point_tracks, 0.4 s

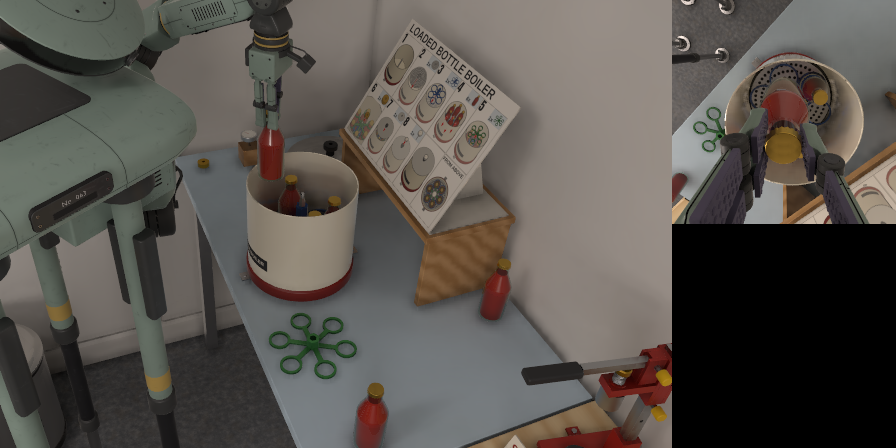R -127 -214 1349, -6 78 63, 37 -57 74, 26. Base. Camera 1810, 6 -78 -63
0: (270.2, 57.0, 1.274)
1: (265.0, 119.1, 1.332)
2: (275.2, 108.6, 1.366)
base: (0.000, 0.000, 0.000)

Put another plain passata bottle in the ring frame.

0: (270.3, 67.0, 1.286)
1: (266.1, 127.1, 1.348)
2: (274.2, 118.5, 1.375)
